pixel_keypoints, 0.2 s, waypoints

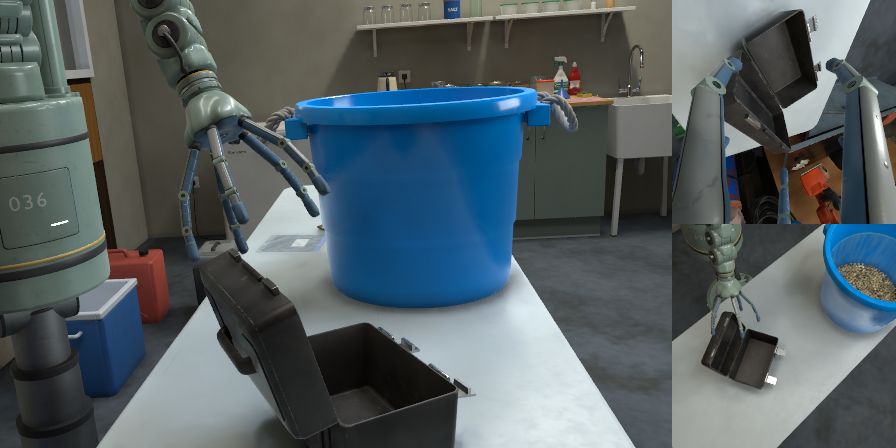R -98 0 862, 44 89 -14, 40 -34 -85, 182, tips 0 -100 191, 95 -31 192, 59 81 191, -59 81 192, -95 -31 191. Camera 531, -7 -97 -25

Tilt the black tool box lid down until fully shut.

R379437510394579512439519515t500500500i500500500m500500500r500500500l500500500
